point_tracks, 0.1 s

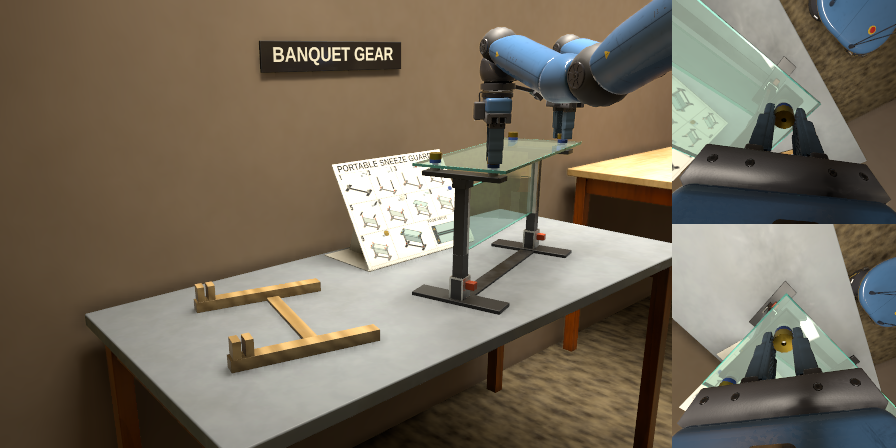R 616 -244 1645, 2 97 25, 31 23 -92, 25. L 333 -142 1274, 2 97 25, -13 25 -96, 27. Base. Camera 532, -2 -97 -25
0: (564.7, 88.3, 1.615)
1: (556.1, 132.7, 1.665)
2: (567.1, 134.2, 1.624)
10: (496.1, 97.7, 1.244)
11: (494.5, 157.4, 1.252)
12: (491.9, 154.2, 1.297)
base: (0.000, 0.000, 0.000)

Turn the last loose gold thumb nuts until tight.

0: (564.7, 88.5, 1.615)
1: (559.8, 132.8, 1.665)
2: (563.3, 134.5, 1.625)
10: (496.1, 97.9, 1.244)
11: (490.4, 157.1, 1.259)
12: (495.7, 154.7, 1.291)
